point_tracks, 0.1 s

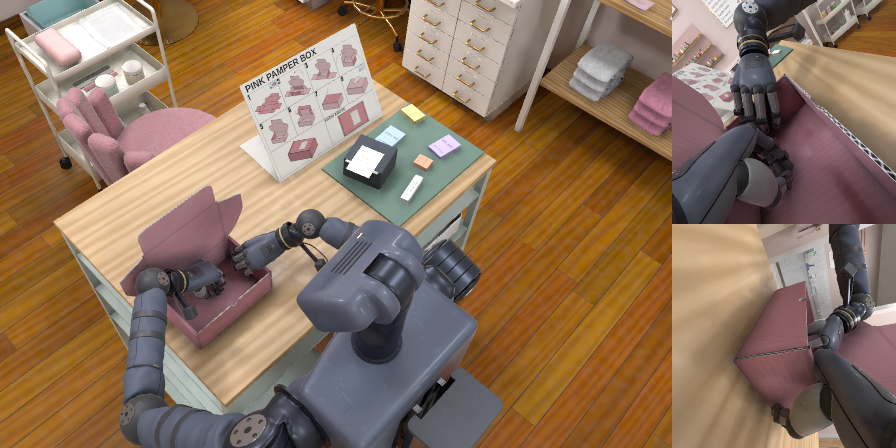R -228 104 1607, -53 22 82, -68 46 -57, 15, tips 14 31 123, 26 59 123, 4 63 124, -13 65 121, -27 68 110. L -308 173 1566, 5 50 87, -71 63 -32, 0, tips 15 -43 121, 21 -56 124, 5 -59 125, -13 -61 122, -27 -63 109. Base. Camera 2233, 3 -59 -81
0: (267.2, 254.9, 1.509)
1: (251.6, 260.0, 1.617)
2: (241.3, 266.6, 1.598)
3: (0.014, 0.031, 0.123)
4: (0.026, 0.059, 0.123)
5: (0.004, 0.063, 0.124)
6: (-0.013, 0.065, 0.121)
7: (-0.027, 0.068, 0.110)
10: (201.1, 271.4, 1.462)
11: (209.4, 294.6, 1.563)
12: (215.6, 289.3, 1.569)
13: (0.015, -0.043, 0.121)
14: (0.021, -0.056, 0.124)
15: (0.005, -0.059, 0.125)
16: (-0.013, -0.061, 0.122)
17: (-0.027, -0.063, 0.109)
base: (0.000, 0.000, 0.000)

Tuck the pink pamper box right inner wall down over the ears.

0: (265.6, 252.1, 1.509)
1: (257.4, 255.7, 1.629)
2: (235.9, 270.0, 1.587)
3: (0.015, 0.009, 0.124)
4: (0.025, 0.081, 0.125)
5: (0.004, 0.084, 0.126)
6: (-0.013, 0.079, 0.122)
7: (-0.027, 0.085, 0.109)
10: (202.1, 275.0, 1.475)
11: (208.6, 299.8, 1.573)
12: (217.7, 292.0, 1.583)
13: (0.015, -0.034, 0.124)
14: (0.021, -0.059, 0.125)
15: (0.004, -0.060, 0.126)
16: (-0.013, -0.062, 0.122)
17: (-0.027, -0.064, 0.109)
